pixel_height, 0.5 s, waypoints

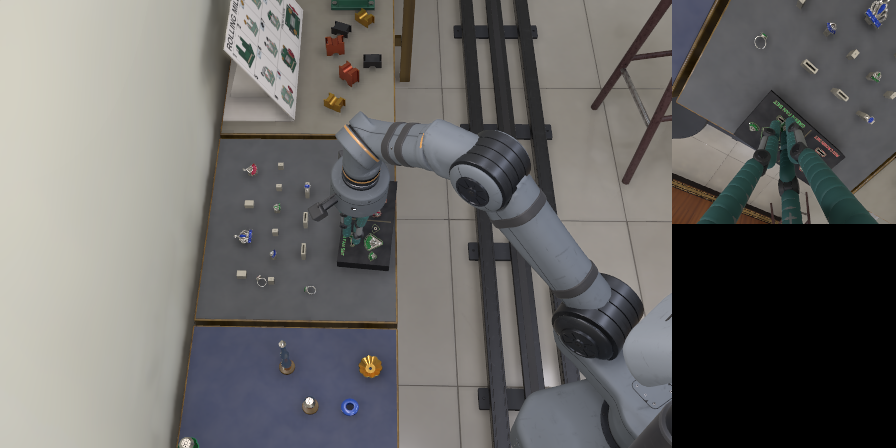R -4 1297 817, -7 100 5, -98 -7 20, 11. Base. Camera 1345, -2 84 54, 100 3 0

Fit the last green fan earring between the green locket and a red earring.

R364226050498605521497 B500500500
